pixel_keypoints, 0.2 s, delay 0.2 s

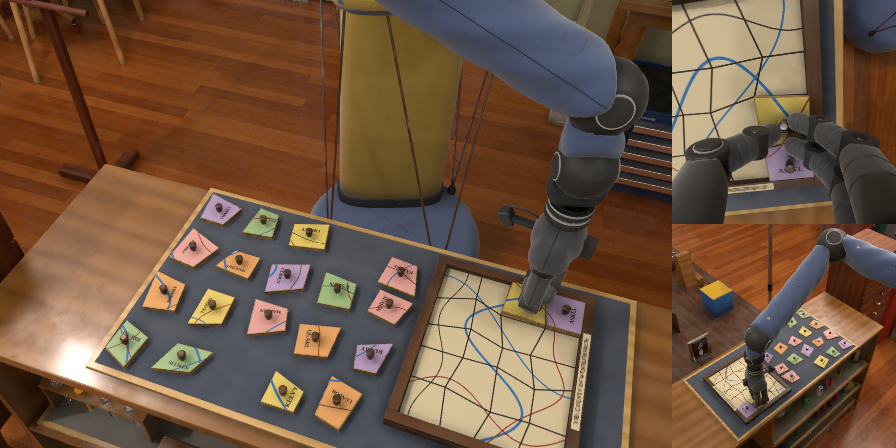R 304 109 977, 0 67 74, 52 -63 58, 4, tips 0 -14 176, 15 13 178, -15 12 177. Base. Camera 1646, 0 -68 -74

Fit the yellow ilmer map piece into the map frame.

R717530502693617500701596504t500496500i500504500m500504500 B500500500
